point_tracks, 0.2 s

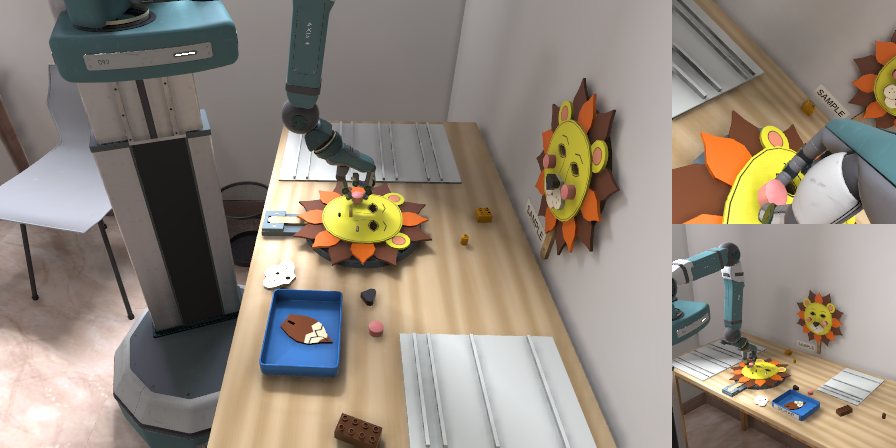R 48 -67 1106, 3 79 62, 100 -2 -2, 11, tips 15 29 124, 15 65 125, 6 45 62. Base. Camera 695, 0 -78 -62
0: (356.1, 147.1, 1.032)
1: (349.4, 193.7, 1.106)
2: (362.9, 193.4, 1.106)
3: (0.015, 0.029, 0.124)
4: (0.015, 0.065, 0.125)
5: (0.006, 0.045, 0.062)
base: (0.000, 0.000, 0.000)

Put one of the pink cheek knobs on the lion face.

0: (357.1, 148.3, 1.034)
1: (349.3, 194.5, 1.109)
2: (363.6, 194.5, 1.108)
3: (0.015, 0.027, 0.124)
4: (0.015, 0.067, 0.125)
5: (0.007, 0.045, 0.062)
